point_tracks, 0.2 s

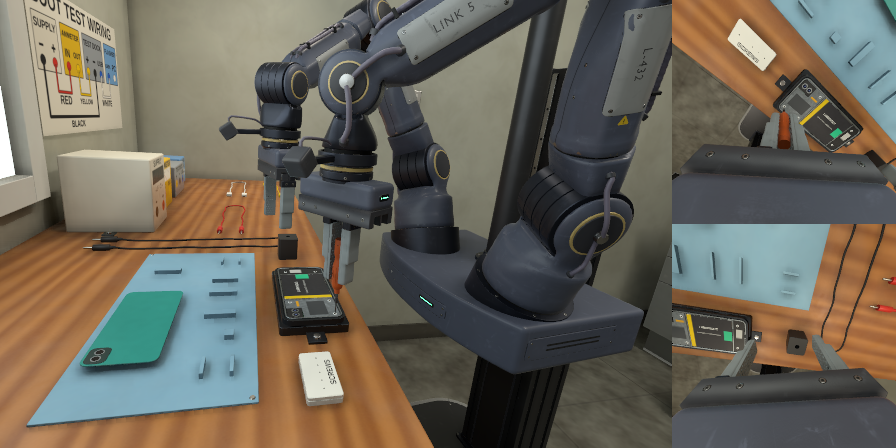R -107 -17 664, -8 96 28, -45 -28 85, 80. L 3 60 469, -7 96 27, -76 -23 61, 13. Camera 1085, 7 -96 -27
0: (278.8, 146.9, 0.631)
1: (285.6, 221.5, 0.622)
2: (268.1, 207.1, 0.706)
10: (344.9, 177.1, 0.436)
11: (327.9, 266.1, 0.479)
12: (347.8, 274.0, 0.459)

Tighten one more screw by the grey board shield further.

0: (278.7, 146.9, 0.631)
1: (285.5, 221.5, 0.622)
2: (268.1, 207.1, 0.706)
10: (345.2, 178.6, 0.436)
11: (335.5, 268.3, 0.478)
12: (340.6, 274.6, 0.459)
